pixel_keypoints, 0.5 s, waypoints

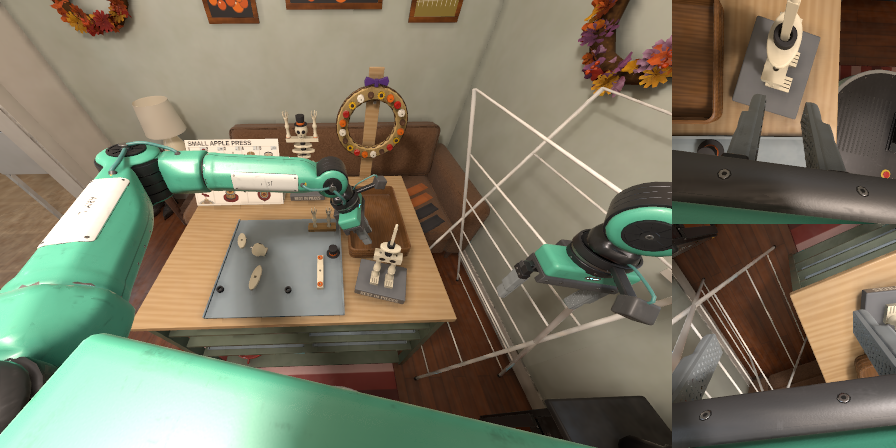R 380 135 422, 0 68 73, -98 -14 12, 110. L 86 30 620, 46 64 61, -11 73 -67, 30. Base. Head 11 47. Camera 747, 0 -68 -73

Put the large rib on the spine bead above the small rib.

R752552501737615501662596501 L466485643477542606488526591 B500500500 E500500
